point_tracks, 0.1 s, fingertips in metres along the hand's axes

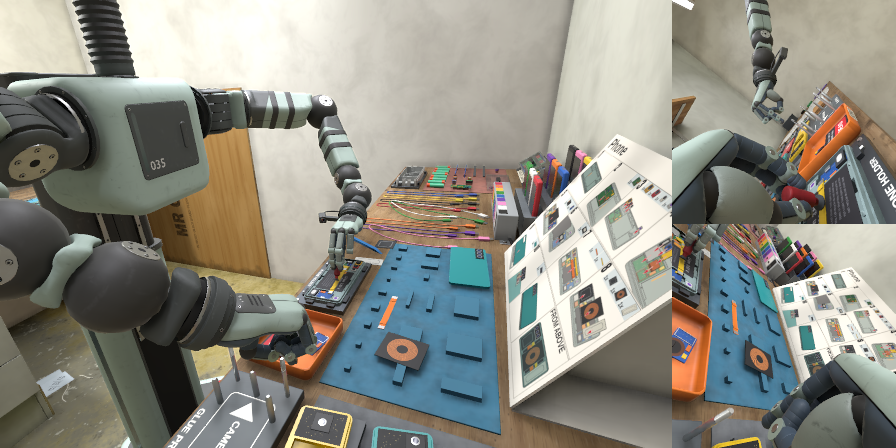R -51 156 385, 25 86 45, 85 -42 32, 0, tips 18 37 68, 15 39 104, 5 36 63, -9 34 56. L 5 84 682, -7 97 -21, 22 23 95, 4, tips 12 -30 105, 20 -47 105, 6 -47 105, -9 -36 47. Base. Camera 381, -6 -92 -38
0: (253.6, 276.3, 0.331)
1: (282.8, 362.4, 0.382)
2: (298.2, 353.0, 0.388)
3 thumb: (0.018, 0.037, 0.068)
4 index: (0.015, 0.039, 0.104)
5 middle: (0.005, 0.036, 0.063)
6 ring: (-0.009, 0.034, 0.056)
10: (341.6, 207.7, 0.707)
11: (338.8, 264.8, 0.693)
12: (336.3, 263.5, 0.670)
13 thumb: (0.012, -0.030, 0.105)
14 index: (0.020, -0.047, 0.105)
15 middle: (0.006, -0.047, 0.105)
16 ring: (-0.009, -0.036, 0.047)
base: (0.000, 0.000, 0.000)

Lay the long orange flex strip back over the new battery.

0: (253.3, 276.9, 0.330)
1: (282.7, 363.0, 0.381)
2: (298.1, 353.5, 0.388)
4 index: (0.015, 0.040, 0.105)
6 ring: (-0.009, 0.033, 0.057)
10: (341.2, 205.3, 0.701)
11: (338.5, 262.8, 0.688)
12: (336.5, 262.0, 0.668)
13 thumb: (0.013, -0.042, 0.101)
14 index: (0.018, -0.040, 0.102)
15 middle: (0.005, -0.042, 0.103)
base: (0.000, 0.000, -0.001)
